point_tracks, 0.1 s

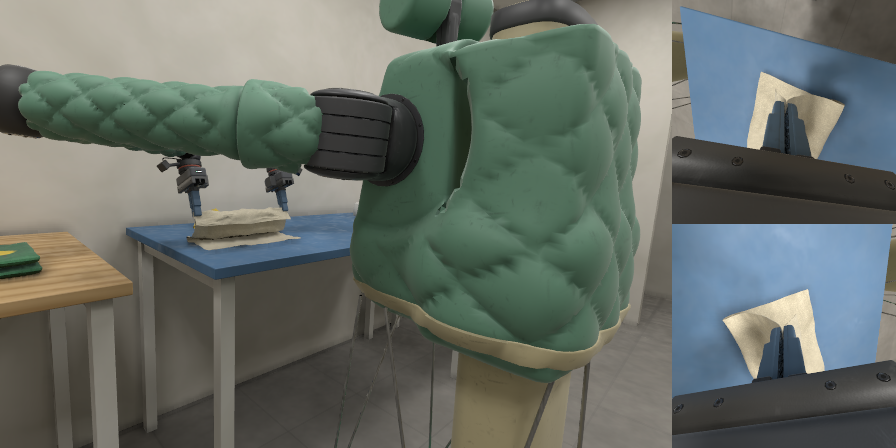R -183 -55 1326, 20 97 -11, 66 -22 -72, 2. L -406 -33 1101, 20 97 -11, -67 22 71, 2. Base. Camera 1040, 4 -99 -14
0: (276.6, 174.6, 1.339)
1: (281.1, 208.2, 1.334)
2: (284.7, 206.6, 1.318)
10: (189.4, 172.1, 1.114)
11: (194.2, 212.6, 1.109)
12: (197.3, 210.7, 1.093)
base: (0.000, 0.000, 0.000)

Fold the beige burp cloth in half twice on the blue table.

0: (275.9, 174.1, 1.342)
1: (280.2, 207.7, 1.338)
2: (284.2, 205.9, 1.320)
10: (188.8, 171.2, 1.117)
11: (193.5, 211.6, 1.112)
12: (196.7, 209.7, 1.095)
